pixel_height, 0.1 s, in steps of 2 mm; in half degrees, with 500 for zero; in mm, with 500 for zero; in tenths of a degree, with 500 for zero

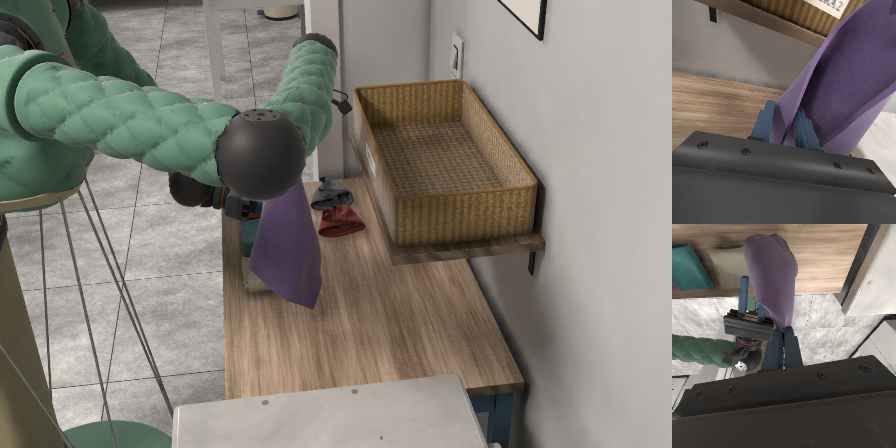R -124 719 1431, -32 94 -11, 34 0 -94, 4. L -127 857 1480, 97 22 -14, -12 -11 -99, 27. Base. Camera 1871, -2 52 86, 100 3 0

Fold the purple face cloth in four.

R283159576500500500496 L285214501501497501497 B500500500
